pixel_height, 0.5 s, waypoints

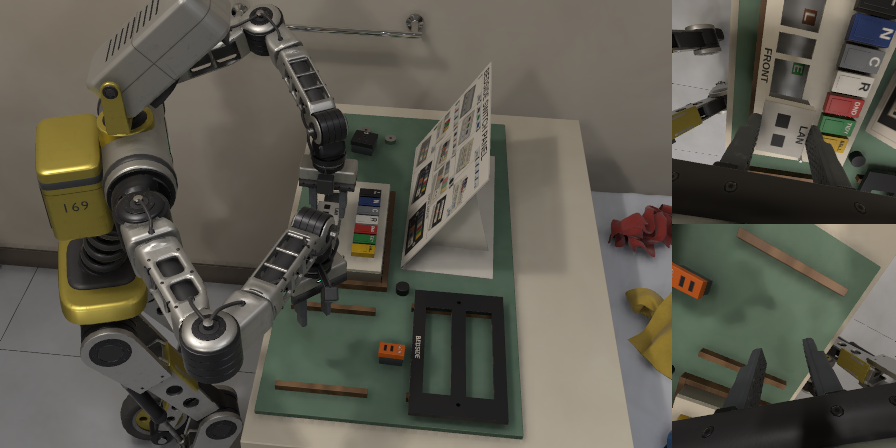R -30 1180 1060, 0 100 0, -83 0 -55, 40. L -6 1178 1342, 0 100 0, 99 0 -15, 47. Base. Camera 1311, 1 67 74, 100 -1 0

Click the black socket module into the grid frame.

R313312131 L325223118500496500490
